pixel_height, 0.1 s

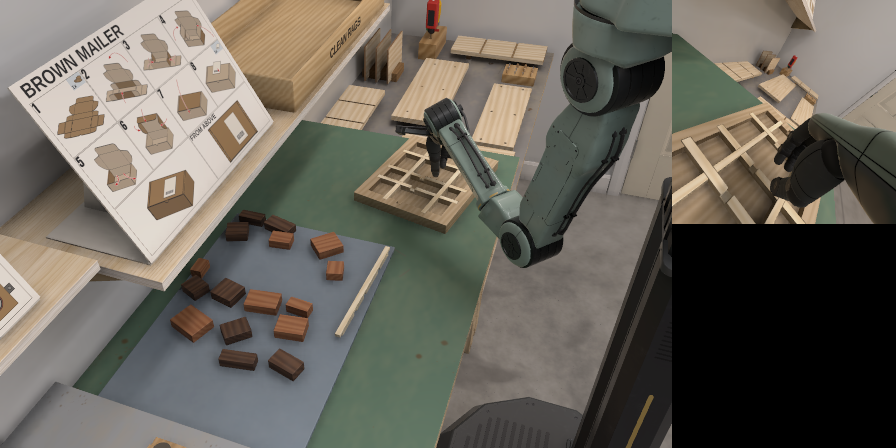R 233 978 1414, 0 100 5, 29 -5 95, 20, tips 19 37 149, 31 75 150, 8 76 150, -13 48 80. Base. Camera 1050, -2 64 77, 100 3 0

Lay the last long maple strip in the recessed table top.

R433170070499490501499t500500500i500500500m500501501r500500500 B500500500
